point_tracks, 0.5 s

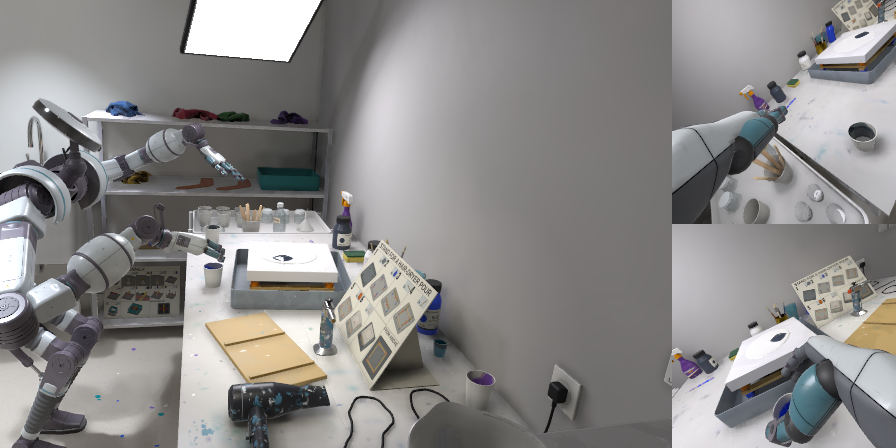R -446 99 1835, 24 35 90, 94 16 -31, 77, tips 22 9 153, 30 106 154, 6 107 155. L -570 -198 2474, -7 96 27, -98 -11 15, 35, tips 73 -128 92, 38 -177 119, 6 -190 126. Base. Camera 1560, 8 -96 -27
0: (190.8, 240.0, 1.726)
1: (195.6, 248.8, 1.850)
2: (219.5, 253.6, 1.820)
3: (0.022, 0.009, 0.153)
4: (0.030, 0.106, 0.154)
5: (0.006, 0.107, 0.155)
10: (214.3, 155.7, 2.441)
11: (208.6, 180.4, 2.478)
12: (219.7, 181.6, 2.470)
13: (0.073, -0.128, 0.092)
14: (0.038, -0.177, 0.119)
15: (0.006, -0.190, 0.126)
base: (0.000, 0.000, 0.000)

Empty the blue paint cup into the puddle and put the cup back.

0: (188.7, 247.9, 1.713)
1: (193.3, 256.4, 1.836)
2: (217.4, 261.4, 1.807)
3: (0.022, 0.010, 0.153)
10: (214.3, 155.7, 2.441)
11: (208.6, 180.4, 2.478)
12: (219.8, 181.6, 2.470)
13: (0.072, -0.128, 0.092)
14: (0.038, -0.178, 0.119)
